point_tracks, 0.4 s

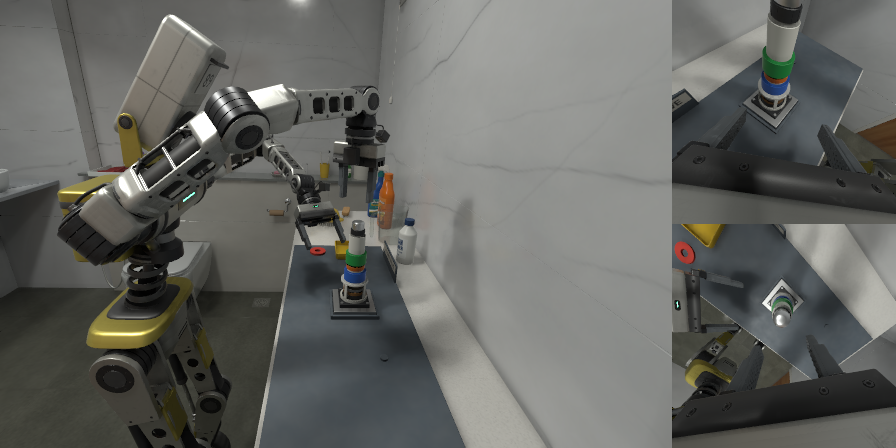R 48 -69 771, -4 94 35, 85 22 -48, 60. L -29 50 929, 36 84 -41, -87 14 -47, 100. Base. Camera 539, 4 -94 -35
0: (358.6, 142.1, 0.730)
1: (340.7, 190.9, 0.790)
2: (370.4, 196.8, 0.752)
10: (311.0, 206.2, 0.979)
11: (305.7, 244.1, 0.901)
12: (342.9, 237.0, 0.958)
base: (0.000, 0.000, 0.000)

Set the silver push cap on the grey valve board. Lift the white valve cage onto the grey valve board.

0: (361.0, 146.9, 0.744)
1: (344.4, 194.1, 0.808)
2: (371.7, 200.8, 0.763)
10: (308.7, 213.1, 0.966)
11: (308.3, 250.9, 0.884)
12: (343.4, 241.7, 0.951)
